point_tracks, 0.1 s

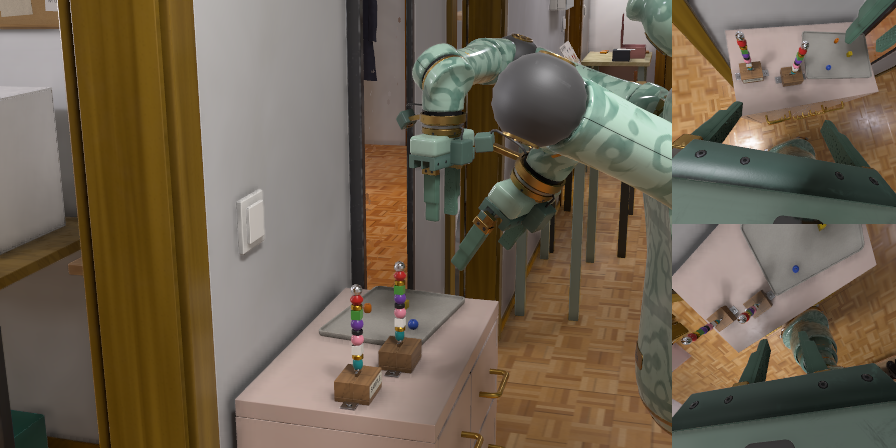R 164 -22 1514, 2 97 26, 64 -21 74, 40. L 208 35 1359, -41 71 58, 66 -21 72, 110. Camera 617, -2 -96 -26
0: (441.7, 132.3, 1.483)
1: (429.8, 212.8, 1.491)
2: (451.6, 205.1, 1.536)
10: (529.4, 185.2, 1.290)
11: (509.1, 237.8, 1.406)
12: (458.2, 259.4, 1.312)

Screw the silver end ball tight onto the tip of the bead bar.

done
